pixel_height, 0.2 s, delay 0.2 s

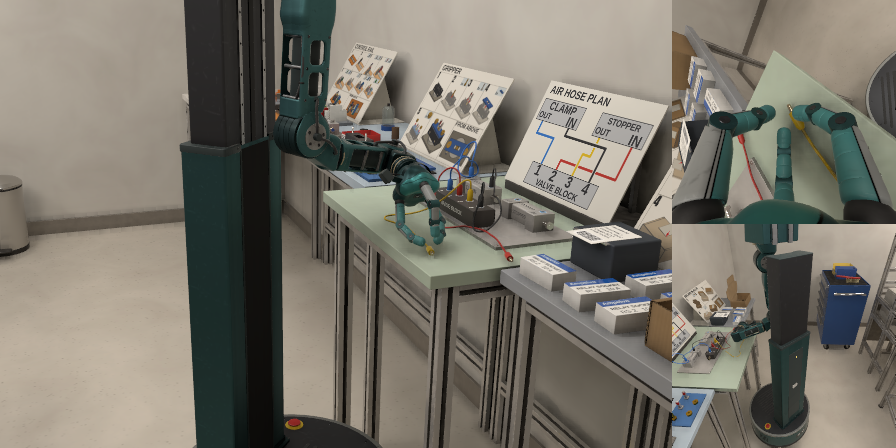R 196 498 1458, 24 69 -68, -23 72 65, 24, tips 0 -21 152, 18 10 152, -18 10 152. Base. Camera 535, 0 31 95, 100 -1 0

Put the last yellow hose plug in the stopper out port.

R429242023500500500501t500501500i500500500m500501500 B500500500
